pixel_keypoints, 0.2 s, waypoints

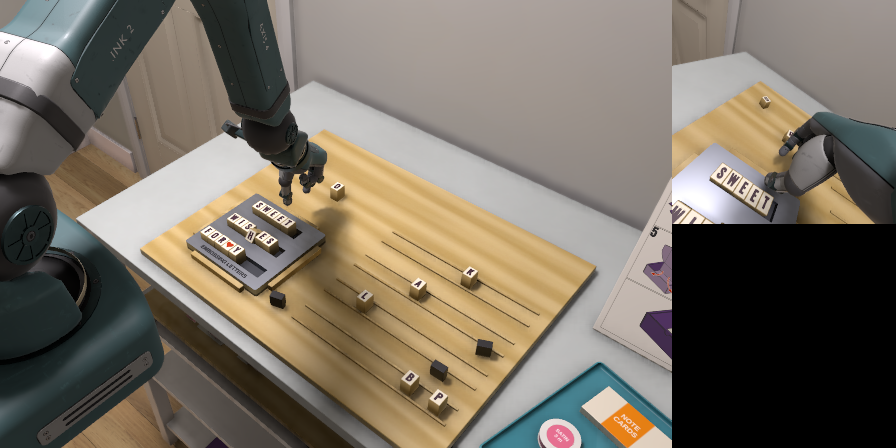R -66 -55 1161, -18 68 71, 66 -45 60, 18, tips 15 24 125, 15 70 126, 6 44 74. Base. Camera 1627, -1 -74 -68

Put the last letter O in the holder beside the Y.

R499347532482434530494423527t500500500i500500500m500500500 B500500500
